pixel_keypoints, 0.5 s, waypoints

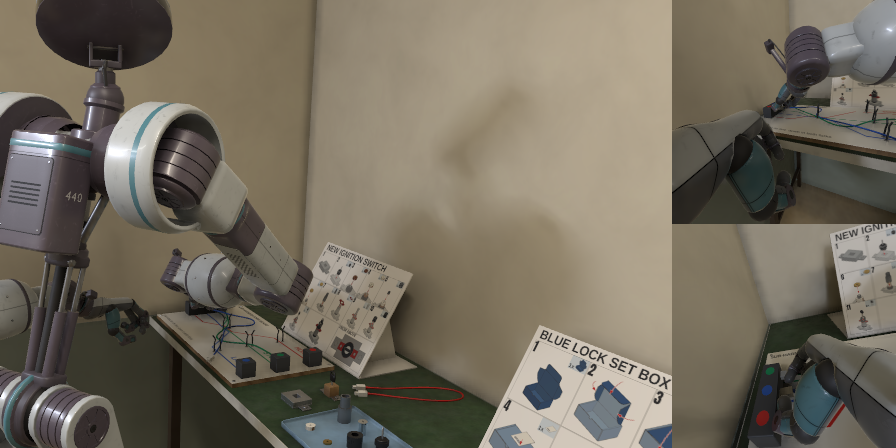R -398 261 2140, -28 59 75, 95 4 32, 11, tips 24 36 133, 26 81 135, 9 54 93. L -551 319 1908, 51 84 18, -33 39 -86, 10, tips 24 -37 134, 26 -79 135, 8 -54 93. Base. Camera 1481, 6 -98 -17

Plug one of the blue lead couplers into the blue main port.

R378578499370608499377608498t500500501i500500500m499500500 L279616500t500499499i500500500m500500500 B500500500
